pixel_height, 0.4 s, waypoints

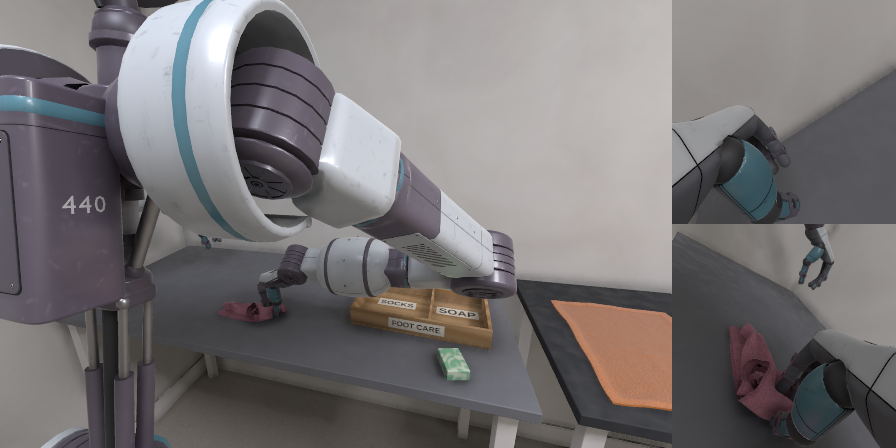R -224 532 864, -11 98 15, -56 -19 81, 22, tips 21 37 153, 30 81 155, 5 76 155. L -527 420 1205, 4 99 14, -30 14 -94, 38, tips 22 -29 153, 30 -87 155, 6 -87 154. Base. Camera 558, -1 29 96, 100 4 0

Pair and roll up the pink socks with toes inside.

R271308019499500499491t500507500i500502501m500492500 L212240138500500500501t500500500m500500501 B500500500
